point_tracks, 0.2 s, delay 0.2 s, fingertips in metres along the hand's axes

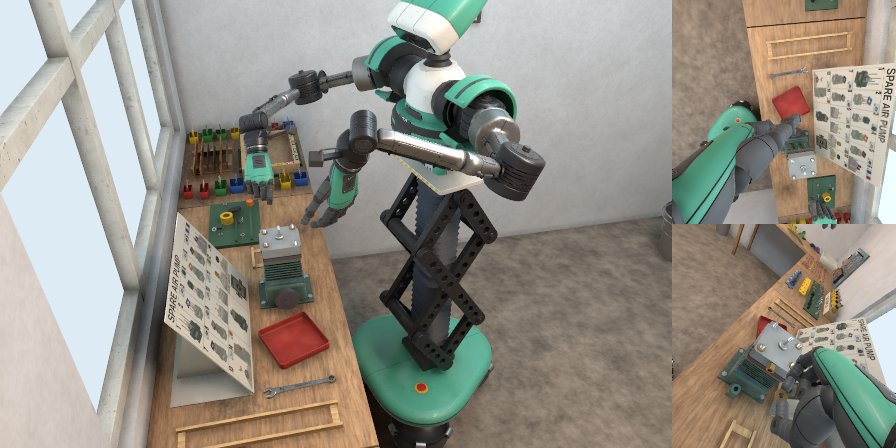R -187 -64 1573, 5 82 57, 15 55 -82, 4, tips 17 33 106, 18 59 108, 6 45 64, -10 42 58, -22 41 52. L -54 -62 1178, -62 0 78, -27 -94 -22, 10, tips 69 -88 87, 29 -109 120, 5 -116 127, -18 -110 121, -41 -93 104. Base. Camera 1057, -4 -83 -56
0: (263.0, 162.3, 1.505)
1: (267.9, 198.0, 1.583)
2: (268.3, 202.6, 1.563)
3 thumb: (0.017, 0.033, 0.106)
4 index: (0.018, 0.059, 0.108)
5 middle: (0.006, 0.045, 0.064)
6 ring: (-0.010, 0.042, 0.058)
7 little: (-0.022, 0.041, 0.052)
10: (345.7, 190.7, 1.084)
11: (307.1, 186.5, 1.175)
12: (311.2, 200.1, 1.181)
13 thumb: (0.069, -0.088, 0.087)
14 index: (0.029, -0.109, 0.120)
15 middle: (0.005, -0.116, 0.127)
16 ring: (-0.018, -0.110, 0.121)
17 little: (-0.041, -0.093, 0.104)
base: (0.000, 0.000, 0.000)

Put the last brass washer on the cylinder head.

0: (277.4, 179.6, 1.438)
1: (281.7, 216.6, 1.513)
2: (282.2, 220.6, 1.497)
3 thumb: (0.017, 0.036, 0.105)
4 index: (0.019, 0.054, 0.106)
6 ring: (-0.010, 0.041, 0.058)
7 little: (-0.021, 0.041, 0.052)
10: (345.7, 190.9, 1.084)
11: (307.2, 186.7, 1.175)
12: (311.2, 200.1, 1.181)
13 thumb: (0.068, -0.087, 0.087)
14 index: (0.029, -0.110, 0.120)
15 middle: (0.005, -0.117, 0.127)
17 little: (-0.041, -0.093, 0.105)
